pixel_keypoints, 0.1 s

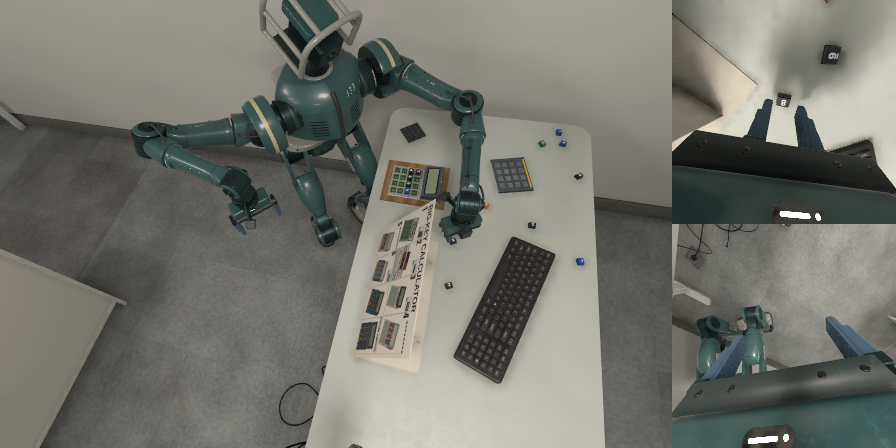R -230 -9 1109, 12 46 88, -87 48 -13, 110. L 382 40 1164, 12 46 88, 96 -29 2, 32. Base. Camera 1134, -12 -45 -88

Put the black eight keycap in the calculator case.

R411464500 L623494512624517510608524511 B500500500
